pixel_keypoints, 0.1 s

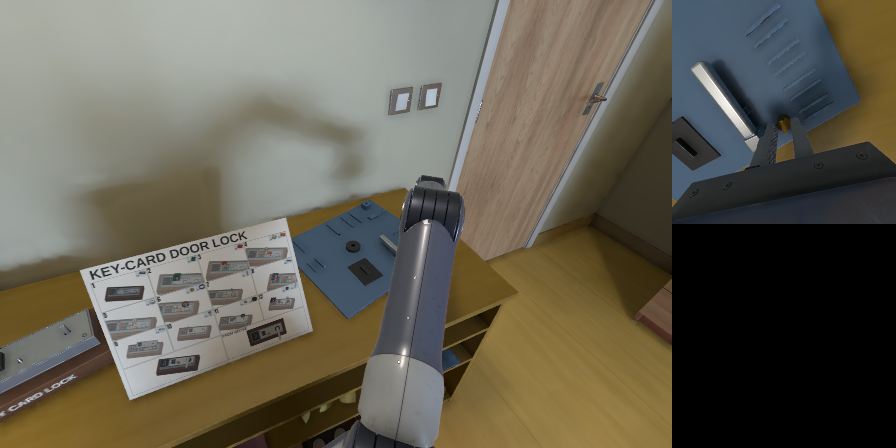R 249 81 989, 0 77 63, 94 -22 28, 22. Base. Camera 734, 0 -77 -64

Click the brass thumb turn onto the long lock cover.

R585495505 B500500500
